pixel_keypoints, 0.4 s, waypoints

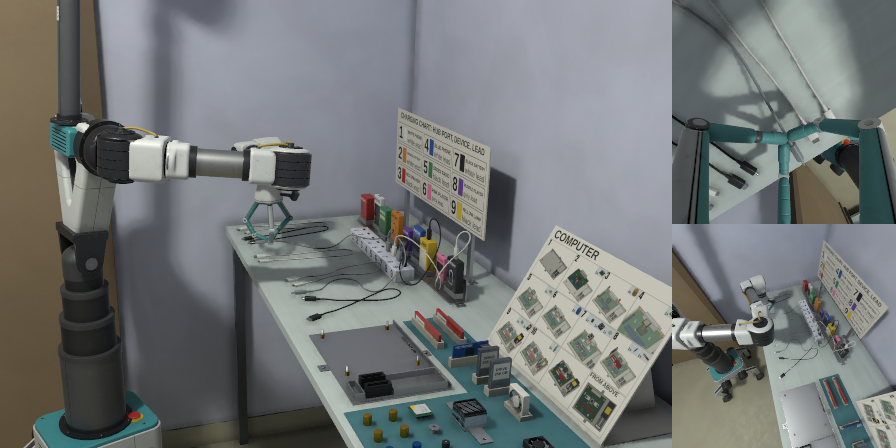R -194 72 2289, -1 95 32, -76 20 -62, 1, tips 0 -2 167, 9 5 167, -8 4 166. Base. Camera 796, 1 -95 -31

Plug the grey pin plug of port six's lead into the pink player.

R433473497435530496432532499t500502499i497498499m502499499 B500500500
